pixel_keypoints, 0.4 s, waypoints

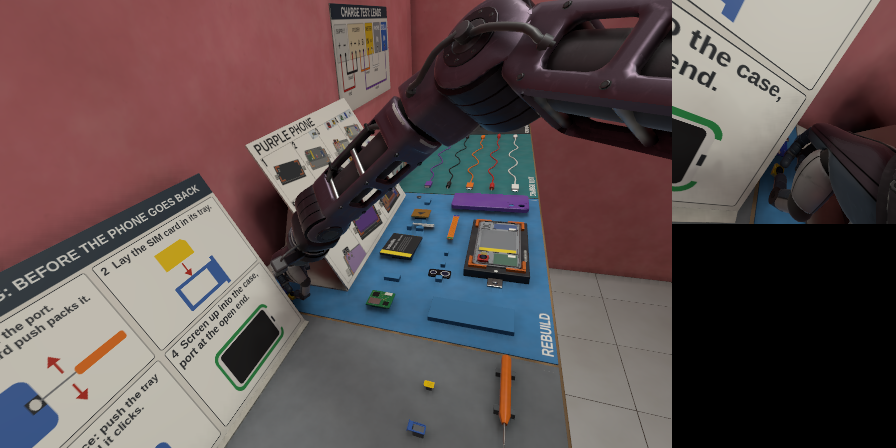R -71 121 623, 12 88 45, -67 -26 69, 4, tips 14 26 90, 16 48 91, 6 38 54, -8 34 49, -18 34 45. Base. Camera 1201, -12 -89 -45

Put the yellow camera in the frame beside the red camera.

R451508472467606477460599472t501504498i500496498m500500500r499501499l500501499 B500500500
